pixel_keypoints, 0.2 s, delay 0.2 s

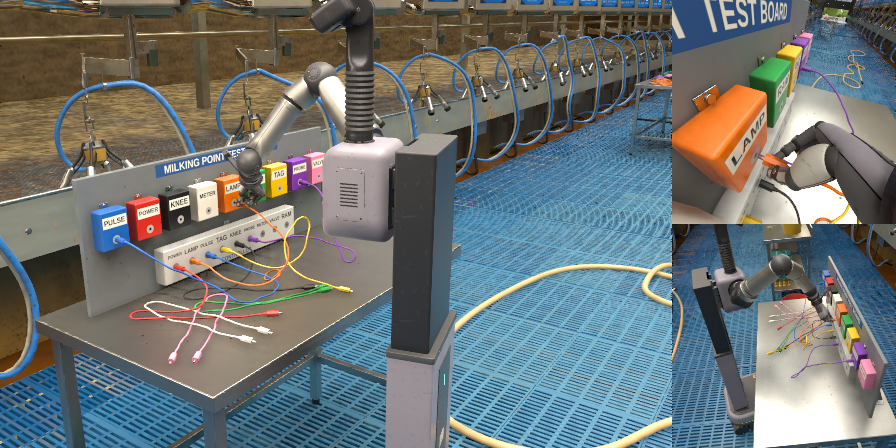R -278 -61 1975, -56 67 49, 64 -2 76, 3, tips 11 29 105, 13 51 106, 6 38 52, -8 36 47. Base. Camera 1530, 0 -95 -30

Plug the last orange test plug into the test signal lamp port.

R424424502402467503406467500t503513495i503487496m500500500r500500500 B500500500
